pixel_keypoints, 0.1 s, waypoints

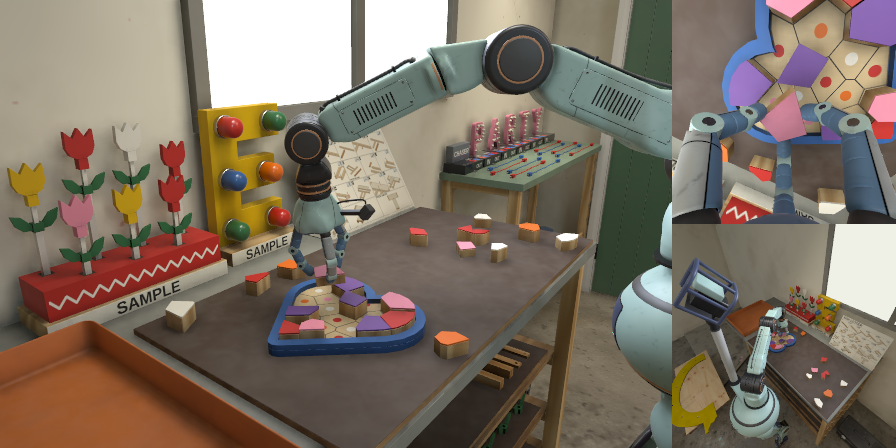R -19 84 979, 12 90 42, -67 38 -63, 42, tips 0 -30 146, 24 14 146, -25 15 147. Base. Camera 481, -2 -95 -31

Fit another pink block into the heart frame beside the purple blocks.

R478482523495557521479575528t500505499i494496497m507496498 B500500500
